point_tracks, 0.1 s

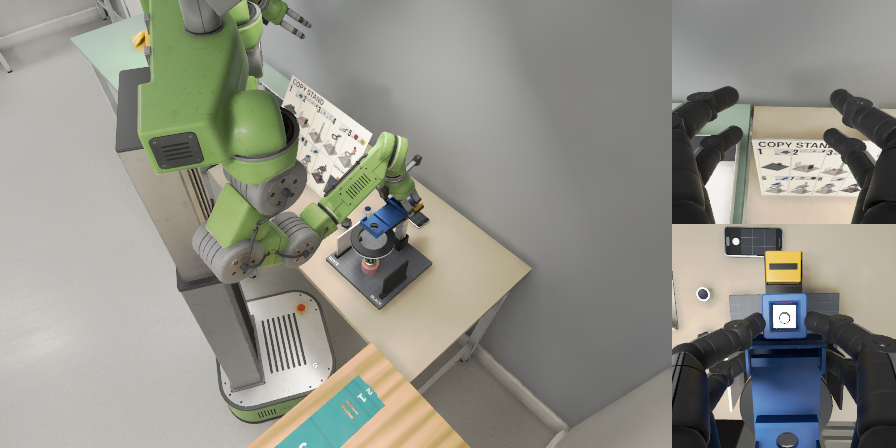R 183 -62 1262, 23 43 88, 68 58 -46, 27, tips 18 -20 146, 18 23 146, -18 38 146, -18 -36 146. L -126 -624 1400, 56 5 83, 64 60 -47, 71, tips 18 43 147, 18 -43 146, -18 -44 147, -18 43 146. Base. Camera 1203, 0 -62 -79
0: (395.2, 179.4, 1.157)
1: (393.8, 196.6, 1.273)
2: (406.1, 205.8, 1.252)
3: (0.018, -0.020, 0.146)
4: (0.018, 0.023, 0.146)
5: (-0.018, 0.038, 0.146)
6: (-0.018, -0.036, 0.146)
10: (268.7, 6.0, 1.300)
11: (303.6, 29.3, 1.379)
12: (286.1, 17.9, 1.421)
13: (0.018, 0.043, 0.147)
14: (0.018, -0.043, 0.146)
15: (-0.018, -0.044, 0.147)
16: (-0.018, 0.043, 0.146)
base: (0.000, 0.000, 0.000)

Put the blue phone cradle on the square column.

0: (395.2, 179.3, 1.157)
1: (393.9, 196.6, 1.273)
2: (406.1, 205.8, 1.251)
3: (0.018, -0.021, 0.146)
4: (0.018, 0.024, 0.146)
5: (-0.018, 0.039, 0.146)
6: (-0.018, -0.037, 0.146)
10: (268.7, 6.0, 1.300)
11: (303.7, 29.3, 1.378)
12: (286.0, 17.8, 1.421)
13: (0.018, 0.044, 0.147)
14: (0.018, -0.044, 0.146)
16: (-0.018, 0.044, 0.146)
